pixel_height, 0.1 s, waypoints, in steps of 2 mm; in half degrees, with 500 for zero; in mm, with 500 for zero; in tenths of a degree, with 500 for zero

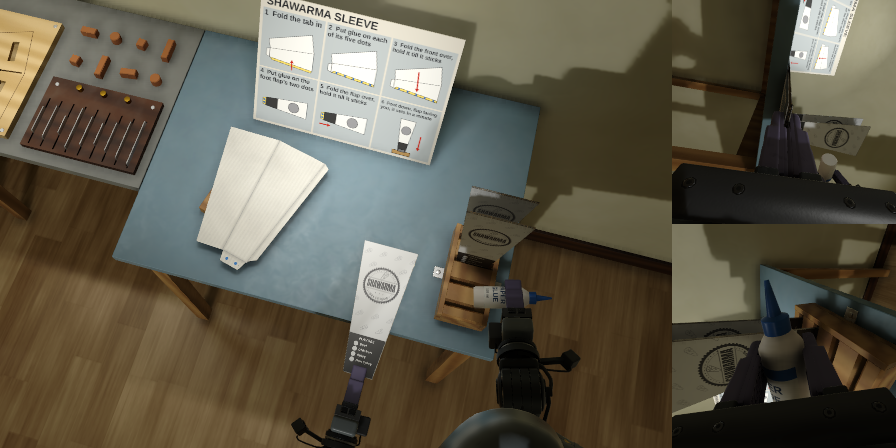R 320 1150 289, 14 47 87, 13 87 -48, 39. L 41 1309 170, 27 0 96, 0 -100 0, 4. Base. Camera 2091, 0 94 35, 100 0 0

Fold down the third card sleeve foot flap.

R548310464499503498462 L358372391500498500496 B500499500
